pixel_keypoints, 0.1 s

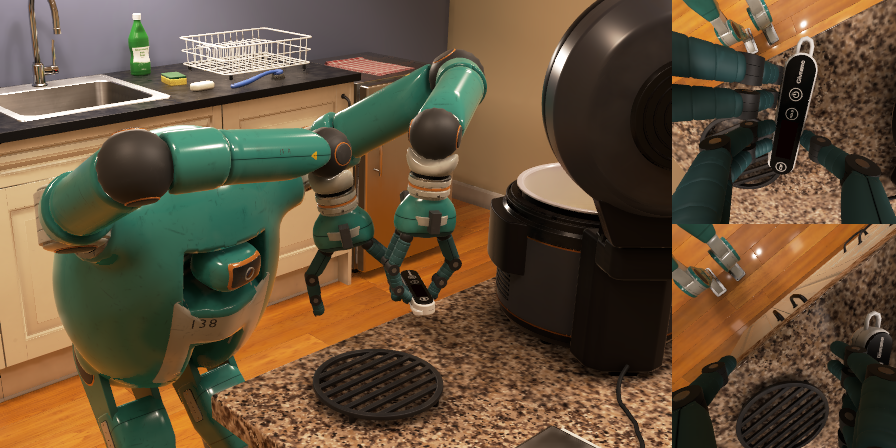R 33 111 1339, 20 91 36, 97 -23 4, 102, tips 0 -62 146, 12 59 148, -12 57 148. L 119 96 1291, -7 94 33, 97 -1 26, 25, tips 0 24 145, 12 -16 146, -12 -19 146. Camera 645, 1 -94 -35

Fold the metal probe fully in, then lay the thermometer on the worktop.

R506500500479622500563592500i500512497m500506499 L586480500586595499567596501t500465483i500519492m500524489
